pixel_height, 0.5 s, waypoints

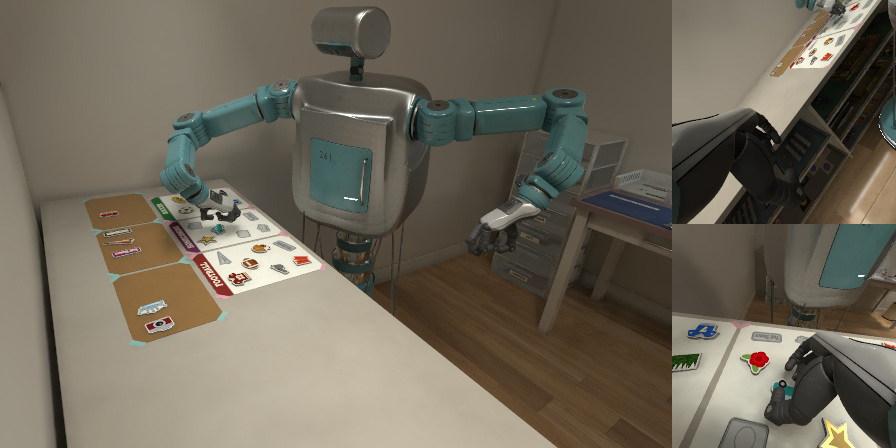R -313 515 1103, -19 87 45, 97 9 24, 18, tips 17 24 106, 17 70 108, 7 43 74. L 359 403 767, 0 100 0, 95 0 33, 28, tips 16 -17 107, 16 -76 107, 6 -44 75. Base. Camera 535, 3 41 91, 100 -7 0

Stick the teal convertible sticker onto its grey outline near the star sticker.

R218224023460498481501t500499500i500501500m500500500 L488255132500500500499t500500499i500500500 B501500500
